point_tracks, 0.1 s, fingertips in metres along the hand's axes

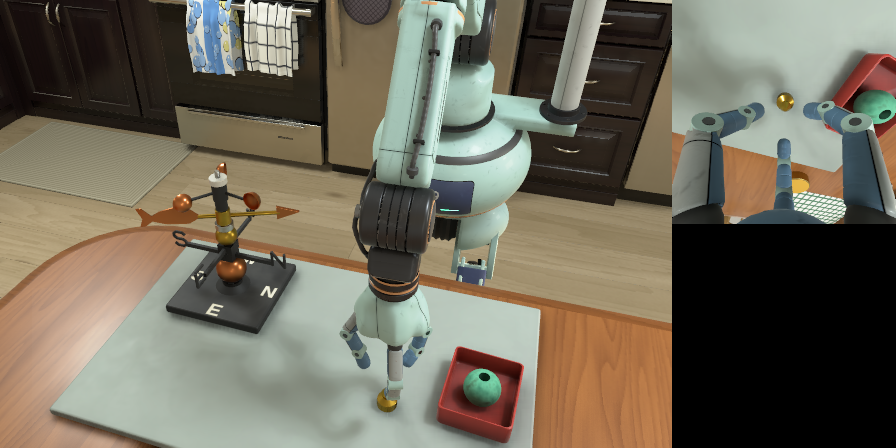R 70 196 801, 1 81 59, 89 26 -37, 52, tips 0 -34 146, 29 17 146, -29 17 147. Base. Camera 720, -1 -81 -59
0: (391.0, 303.0, 0.731)
1: (362.7, 358.7, 0.815)
2: (411.6, 377.3, 0.788)
3 thumb: (0.000, -0.034, 0.146)
4 index: (0.029, 0.017, 0.146)
5 middle: (-0.029, 0.017, 0.147)
base: (0.000, 0.000, 0.000)

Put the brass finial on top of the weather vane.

0: (390.3, 310.8, 0.741)
1: (362.4, 365.5, 0.824)
2: (410.9, 384.0, 0.797)
3 thumb: (0.000, -0.035, 0.146)
4 index: (0.029, 0.017, 0.147)
5 middle: (-0.030, 0.018, 0.146)
